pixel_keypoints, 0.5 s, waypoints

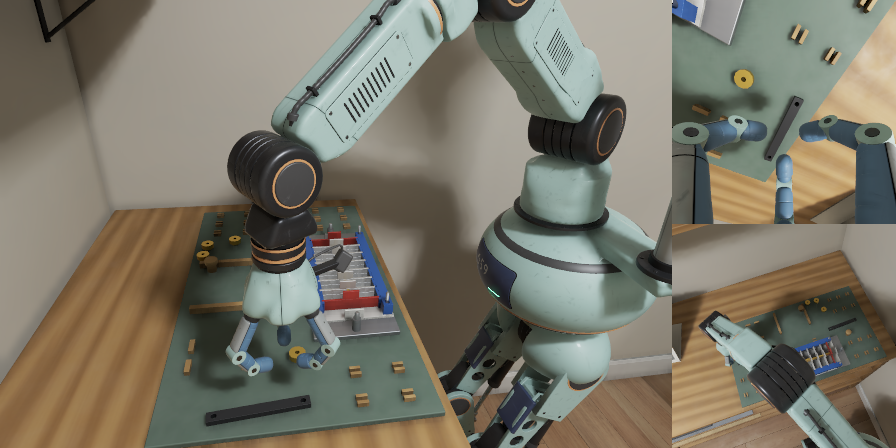R -65 171 553, -1 89 46, 13 46 -88, 36, tips 0 -27 133, 22 13 133, -22 13 133. Base. Camera 1353, 2 -88 -47

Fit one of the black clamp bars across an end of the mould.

R434637490438725488443774496t500503500i499500500m500499500
